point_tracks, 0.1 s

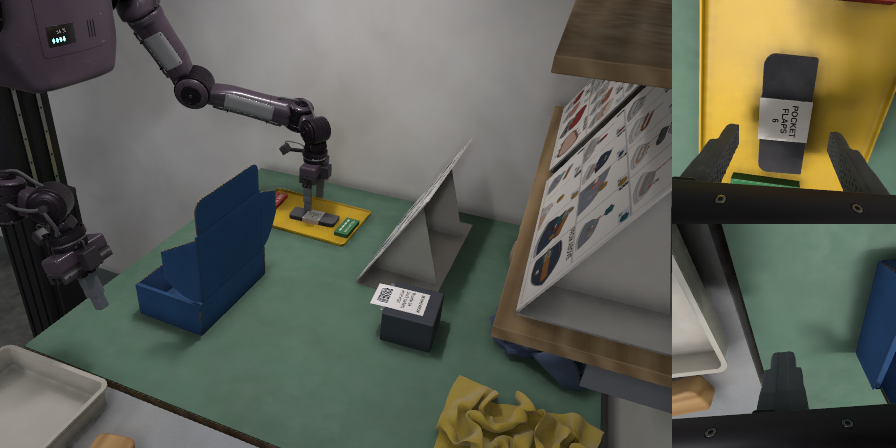R -450 149 1080, 27 89 36, 42 -45 79, 0. L -62 -69 1614, -4 86 50, 34 -46 82, 80. Base. Camera 823, 4 -86 -50
0: (71.2, 245.9, 1.037)
1: (95.0, 304.1, 1.072)
2: (102.9, 298.3, 1.088)
10: (313.8, 159.9, 1.554)
11: (319.5, 191.4, 1.655)
12: (306.3, 206.3, 1.573)
base: (0.000, 0.000, 0.000)

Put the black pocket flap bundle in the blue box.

0: (71.5, 246.0, 1.036)
1: (95.3, 304.2, 1.072)
2: (103.1, 298.4, 1.088)
10: (313.8, 167.7, 1.565)
11: (319.4, 198.6, 1.666)
12: (306.2, 213.7, 1.584)
